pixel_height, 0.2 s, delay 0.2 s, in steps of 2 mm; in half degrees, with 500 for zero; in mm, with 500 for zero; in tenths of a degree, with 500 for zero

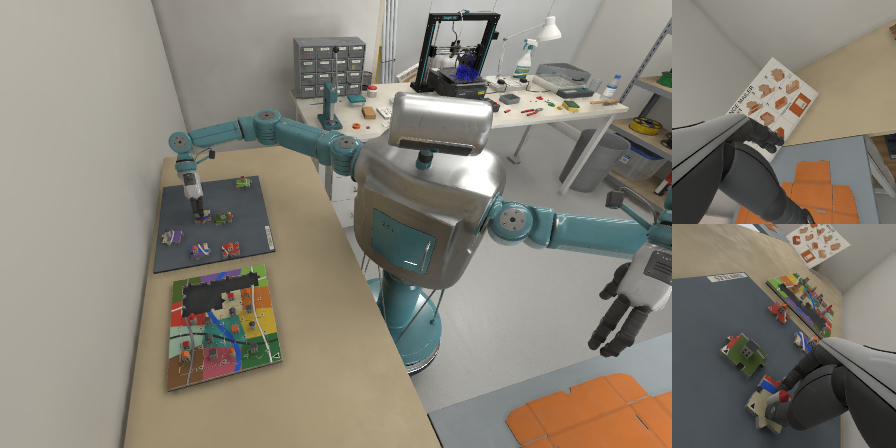R -414 745 850, 0 100 0, 32 0 -95, 3, tips 15 34 125, 15 62 126, 7 43 74. L 455 451 292, 0 100 0, 59 0 81, 96, tips 15 12 123, 21 -106 124, 4 -106 125. Base. Camera 1578, 3 68 74, 100 -5 0

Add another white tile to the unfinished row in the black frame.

R199206426500500500497t501507497i501494498m500500496 B500500500
